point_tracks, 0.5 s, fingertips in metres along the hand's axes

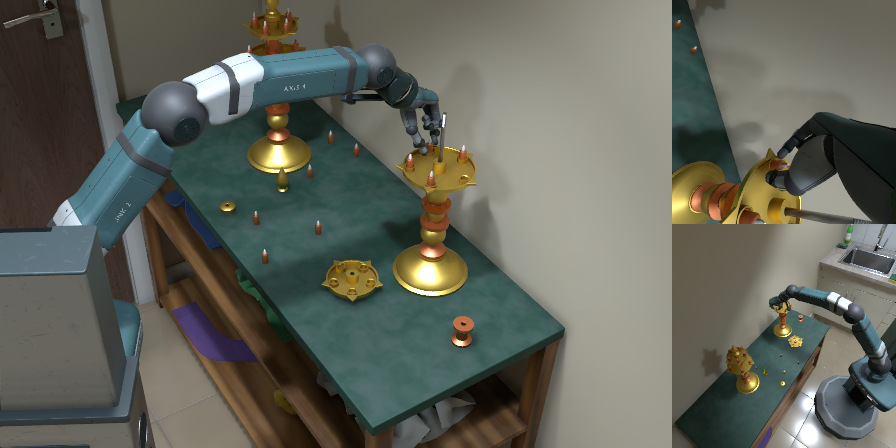R 175 -152 1690, 28 84 46, 58 -53 62, 12, tips 16 27 124, 16 64 125, 7 44 65. Base. Camera 1253, 0 -76 -65
0: (413.2, 83.5, 1.635)
1: (424.0, 146.1, 1.680)
2: (432.8, 138.0, 1.700)
3 thumb: (0.016, 0.027, 0.124)
4 index: (0.016, 0.064, 0.125)
5 middle: (0.007, 0.044, 0.065)
base: (0.000, 0.000, 0.000)

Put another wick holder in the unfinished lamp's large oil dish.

0: (404.4, 70.9, 1.619)
1: (414.9, 134.3, 1.665)
2: (423.9, 126.3, 1.685)
3 thumb: (0.015, 0.028, 0.124)
4 index: (0.015, 0.066, 0.125)
5 middle: (0.007, 0.042, 0.072)
